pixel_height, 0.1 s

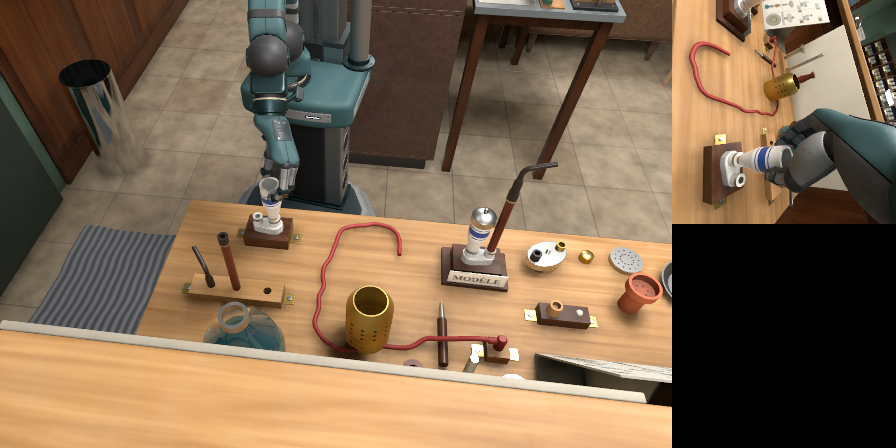R -121 680 655, -35 91 -20, 51 0 -86, 29, tips 16 24 124, 24 69 126, 7 68 125. Base. Camera 832, 0 77 64, 100 -1 0

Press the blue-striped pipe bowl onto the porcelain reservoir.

R270187150500500500485t505538484i497477492m498482493 B500500500
